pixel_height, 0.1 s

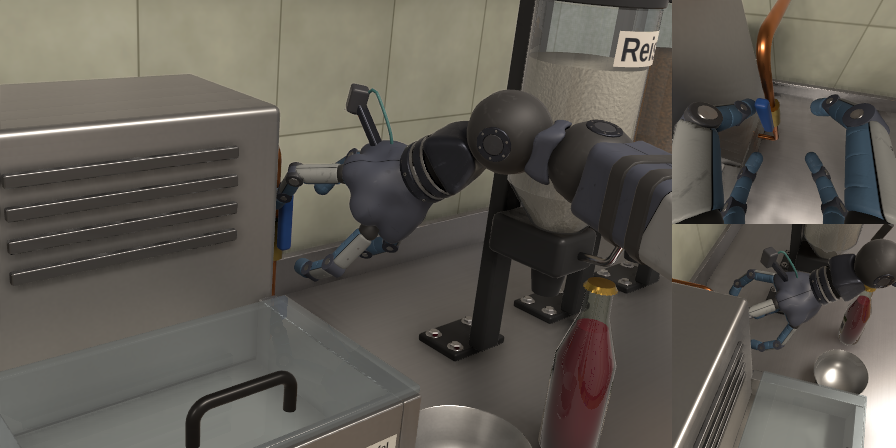R 0 293 776, -63 57 52, 76 58 29, 86, tips 0 -51 147, 51 0 147, 0 51 147, -51 0 147. Camera 512, 3 35 94, 100 -7 0

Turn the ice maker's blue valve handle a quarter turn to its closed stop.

R323221220500500500501t500500500i500500500m500500500r500500500
